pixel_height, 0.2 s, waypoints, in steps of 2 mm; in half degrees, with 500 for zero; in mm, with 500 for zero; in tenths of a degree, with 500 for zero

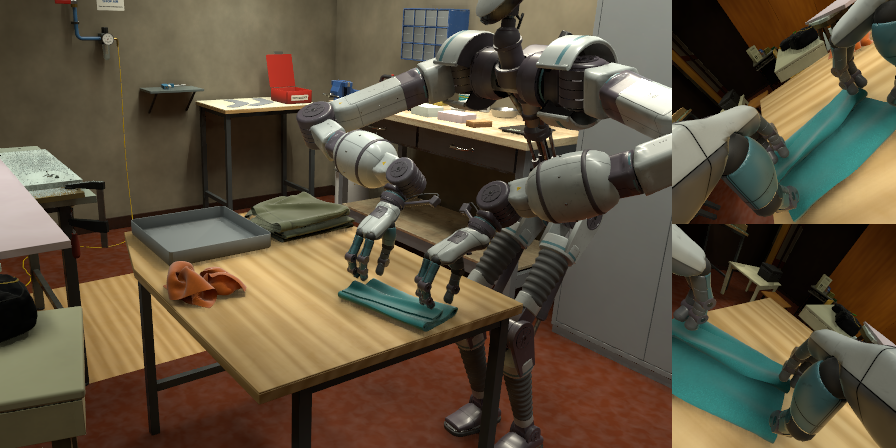R 102 596 1471, -9 99 -8, -70 -12 -70, 47, tips 21 24 153, 30 92 154, 6 92 154. L 246 601 1333, -12 99 -7, 83 14 55, 46, tips 21 -25 153, 30 -91 155, 6 -92 154. Base. Camera 1372, 1 31 95, 100 -3 0

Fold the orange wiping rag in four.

R375268388503501496503t500498500i500502500m500502500 L440295386504499495505t500502500i500497500m500498500 B500500500
